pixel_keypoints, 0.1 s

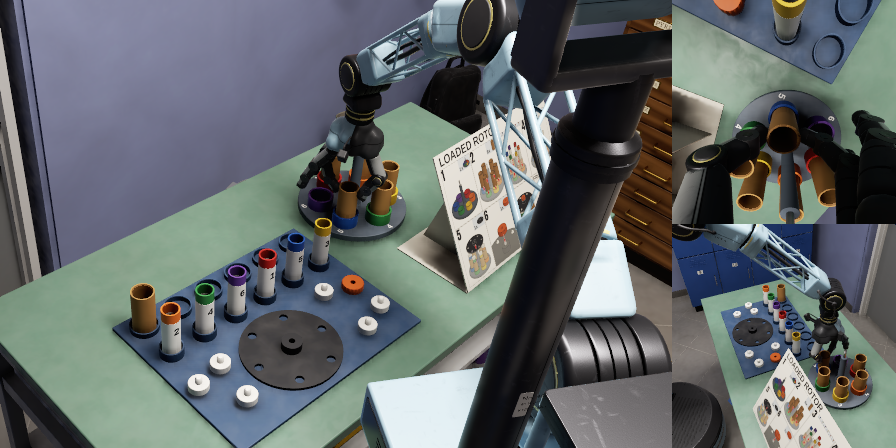R 28 -79 1761, -11 77 63, -92 -32 23, 37, tips 0 -32 175, 30 97 176, 0 28 178, -30 94 177. Camera 2007, 10 -78 -62

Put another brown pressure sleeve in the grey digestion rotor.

R519378502521451503503442501t500515496i500500500m500477493r500500500
